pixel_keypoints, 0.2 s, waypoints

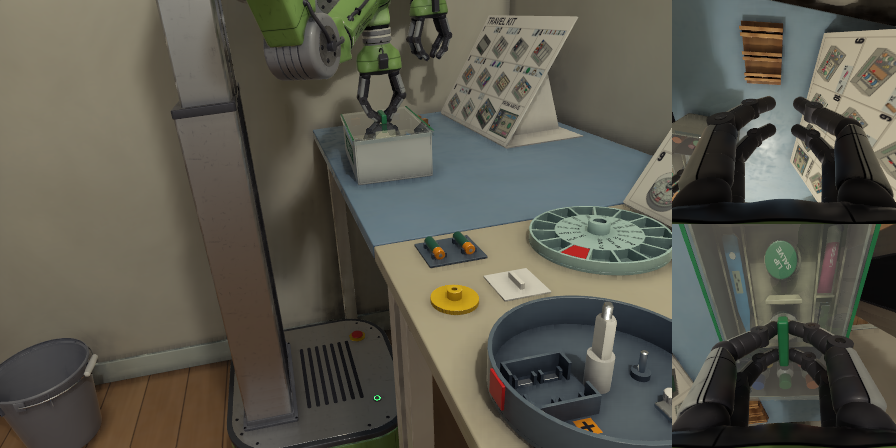R 101 -240 1074, 10 90 42, -99 13 -3, 5, tips 18 -11 146, 18 10 146, -18 10 146, -18 -11 146. L 250 -455 1304, 11 90 41, 95 -21 22, 19, tips 19 17 147, 18 -17 147, -18 -17 147, -18 17 147. Base. Camera 1147, -11 -90 -41

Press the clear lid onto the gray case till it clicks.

R541258503548342503540343503t500521488i500471482m500470482r500530482 L591172500597244499586247501t500501500i500500501m500500500r500500500 B500500500
